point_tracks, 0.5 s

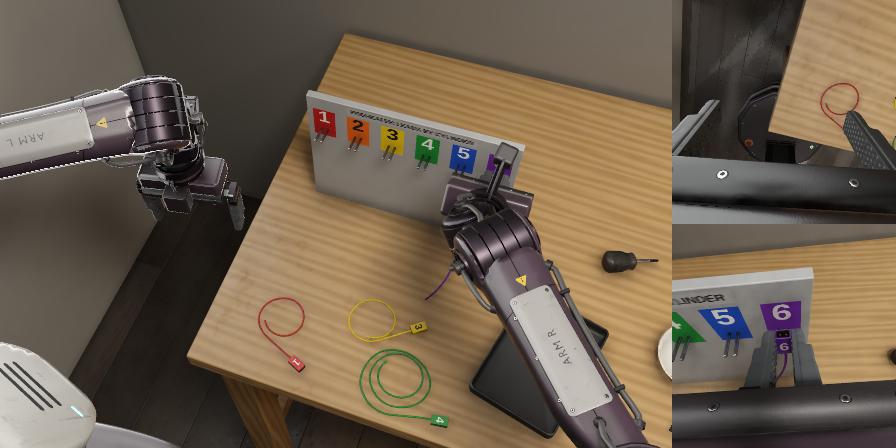R 229 -61 1078, 30 -36 88, 94 28 -21, 13. L -200 -12 1092, 4 52 85, 99 12 -11, 110. Camera 1116, -4 -52 -85
0: (483.4, 209.3, 0.972)
1: (482.9, 177.4, 1.081)
2: (505.3, 183.4, 1.075)
10: (179.8, 166.3, 0.989)
11: (240.7, 219.9, 1.084)
12: (154.4, 209.4, 1.099)

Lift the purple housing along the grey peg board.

0: (485.4, 204.8, 0.983)
1: (489.1, 174.5, 1.091)
2: (502.6, 178.2, 1.087)
10: (179.6, 166.5, 0.989)
11: (240.6, 220.0, 1.084)
12: (154.4, 209.6, 1.099)
